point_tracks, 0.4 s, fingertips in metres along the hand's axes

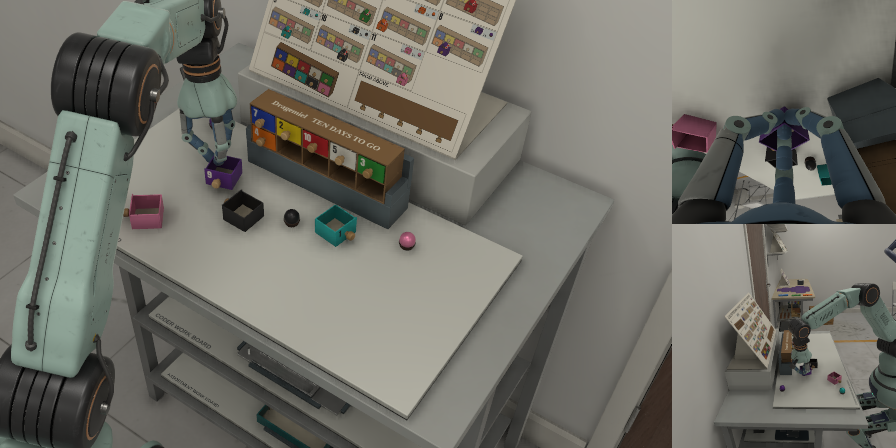R -204 -117 1367, 5 80 60, 100 -2 -5, 0, tips 0 -8 146, 7 5 146, -7 4 147. Base. Camera 1732, 3 -71 -70
0: (204.8, 90.3, 1.296)
1: (208.8, 153.9, 1.368)
2: (220.8, 153.7, 1.367)
3 thumb: (0.000, -0.008, 0.146)
4 index: (0.007, 0.005, 0.146)
5 middle: (-0.007, 0.004, 0.147)
base: (0.000, 0.000, 0.000)

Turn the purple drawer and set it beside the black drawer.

0: (205.3, 97.6, 1.305)
1: (209.5, 160.3, 1.378)
2: (221.1, 160.0, 1.377)
3 thumb: (0.000, -0.001, 0.143)
4 index: (0.000, 0.002, 0.143)
5 middle: (0.003, -0.002, 0.141)
